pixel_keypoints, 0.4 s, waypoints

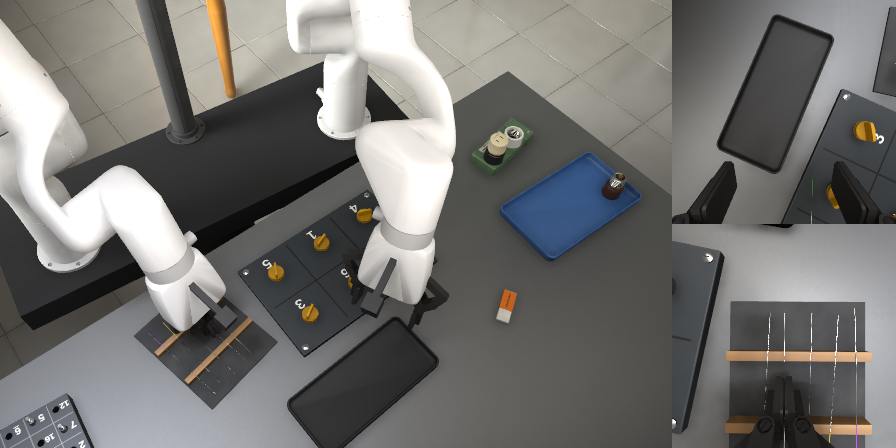R -212 163 1036, 22 69 69, -64 64 -43, 1. L 78 130 992, -15 78 61, -89 -37 26, 89. Camera 991, 1 -55 -83

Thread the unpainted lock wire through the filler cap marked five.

R342575495374638495366649497 L564536500
